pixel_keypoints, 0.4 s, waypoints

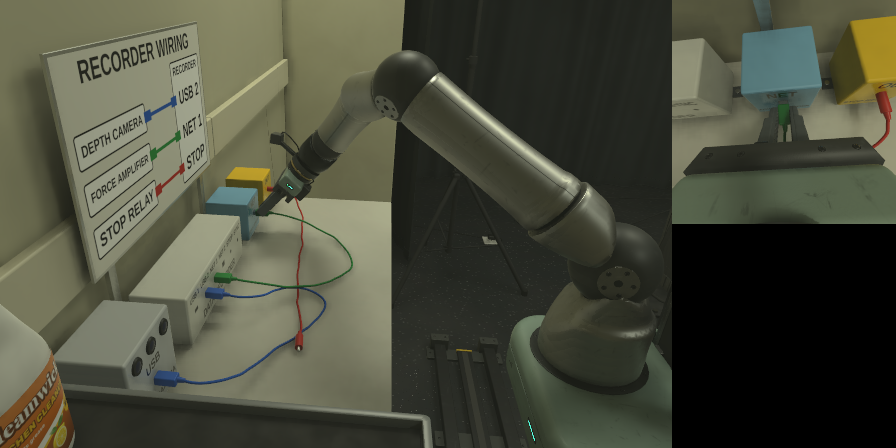R -164 -36 1157, -68 63 38, 11 -43 90, 16. Base. Camera 537, 2 -90 -44

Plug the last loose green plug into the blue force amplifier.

R457423501422477507424472495 B500500500
